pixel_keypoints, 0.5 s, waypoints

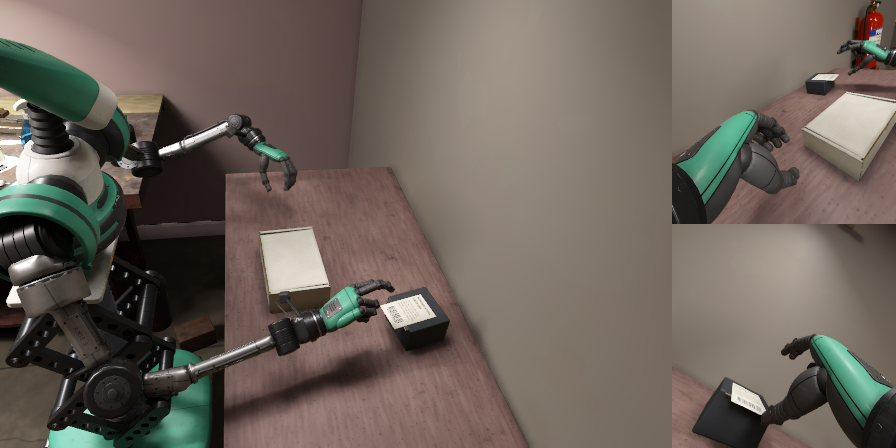R 90 179 1066, 81 16 57, 46 -77 -44, 89, tips 15 -6 124, 24 97 126, 6 99 125, -10 40 66, -21 39 60. L -173 -111 1391, 9 98 18, -96 4 29, 40, tips 15 -19 124, 21 -74 126, 4 -74 126, -12 -75 121, -28 -77 109. Base. Camera 1805, 6 -78 -63

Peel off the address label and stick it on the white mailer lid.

R496634535530652524543624543t500524500i500478499m500476500r500500500l500500500 L436382500431444501451442499t500500500i500500500m500500500r500500500l500500500
